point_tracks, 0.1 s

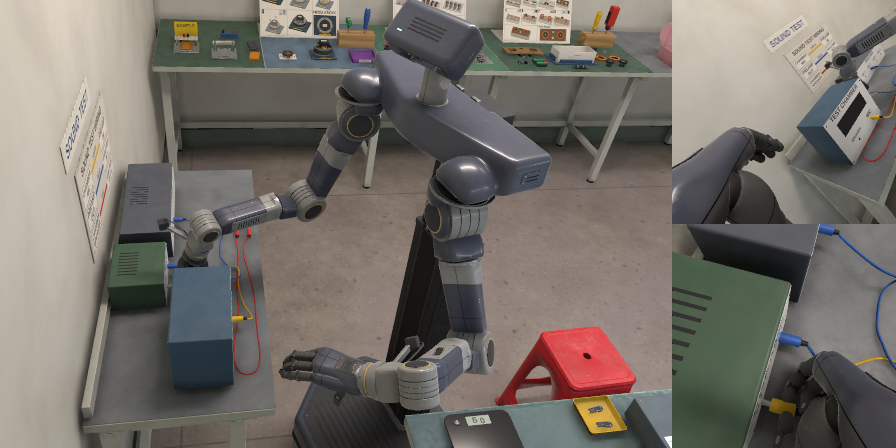R -433 176 1601, -40 91 8, -9 -13 99, 1, tips 14 36 105, 19 58 109, 6 45 63, -10 43 56, -22 42 51. L -41 302 1132, -47 56 68, 77 64 1, 96, tips 15 12 123, 21 -106 124, 4 -106 125, -13 -107 122, -28 -104 102. Base. Camera 1198, 9 -78 -62
0: (192.0, 247.7, 1.591)
1: (174.7, 288.9, 1.590)
2: (176.1, 287.1, 1.611)
3: (0.014, 0.036, 0.105)
4: (0.019, 0.058, 0.109)
5: (0.006, 0.045, 0.063)
6: (-0.010, 0.043, 0.056)
7: (-0.022, 0.042, 0.051)
10: (343.7, 355.0, 1.050)
11: (336.8, 399.3, 1.133)
12: (290.2, 360.9, 1.132)
13: (0.015, 0.012, 0.123)
14: (0.021, -0.106, 0.124)
15: (0.004, -0.106, 0.125)
16: (-0.013, -0.107, 0.122)
17: (-0.028, -0.104, 0.102)
base: (0.000, 0.000, 0.000)

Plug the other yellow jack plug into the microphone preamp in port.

0: (188.3, 247.4, 1.588)
1: (170.8, 288.6, 1.588)
2: (172.1, 286.8, 1.607)
3: (0.021, 0.053, 0.095)
4: (0.022, 0.039, 0.096)
10: (343.1, 355.1, 1.050)
11: (336.3, 399.4, 1.133)
12: (289.7, 361.1, 1.132)
